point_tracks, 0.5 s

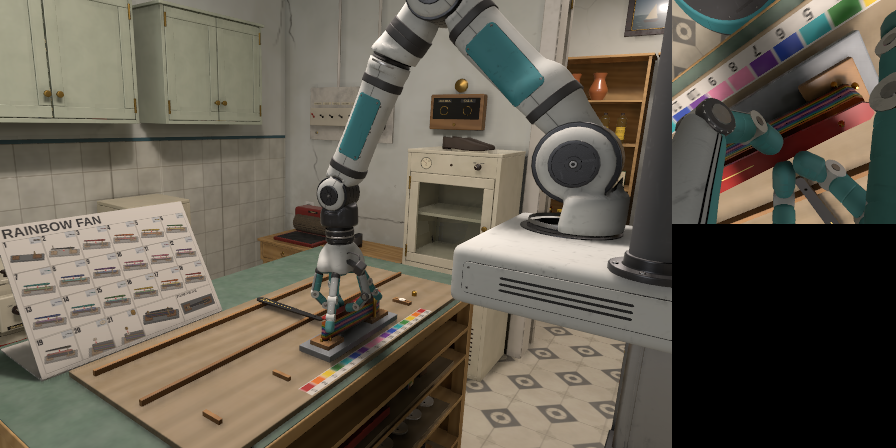R 15 183 1013, 4 98 20, -84 -7 54, 14, tips 0 -16 133, 101 -32 139, 9 13 132, -9 12 132, -99 -33 141. Base. Camera 480, 2 -98 -21
0: (339.8, 254.3, 0.990)
1: (348.8, 309.8, 1.004)
2: (335.2, 307.1, 1.022)
3: (0.000, -0.016, 0.133)
4: (0.101, -0.032, 0.139)
5: (0.009, 0.013, 0.132)
6: (-0.009, 0.012, 0.132)
7: (-0.099, -0.033, 0.141)
base: (0.000, 0.000, 0.000)

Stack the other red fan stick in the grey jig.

0: (339.5, 259.0, 0.993)
1: (345.6, 313.7, 1.011)
2: (337.6, 312.1, 1.022)
3: (0.000, -0.013, 0.131)
5: (0.009, 0.010, 0.131)
6: (-0.007, 0.010, 0.131)
7: (-0.102, -0.033, 0.138)
